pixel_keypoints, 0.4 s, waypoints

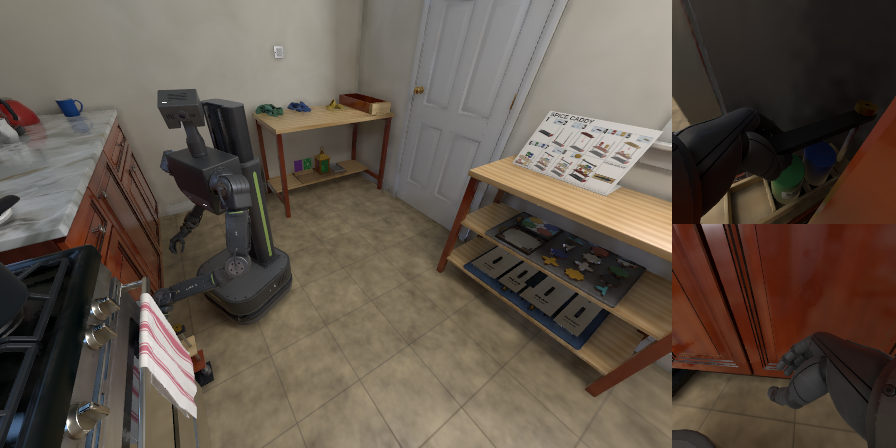R -904 157 1408, 24 96 -10, -93 21 -30, 24, tips 13 21 104, 18 58 106, 3 58 105, -11 58 103, -23 60 91. L -735 467 917, -61 76 21, -44 -55 71, 0, tips 11 -36 100, 16 -56 104, 3 -40 102, -10 -47 102, -23 -69 92. Base. Camera 1319, 1 -80 -60

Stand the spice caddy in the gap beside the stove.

R339509500347538500338541500 L319652501304679504304690496t500502501i500497500m500497500r500497500l500496500
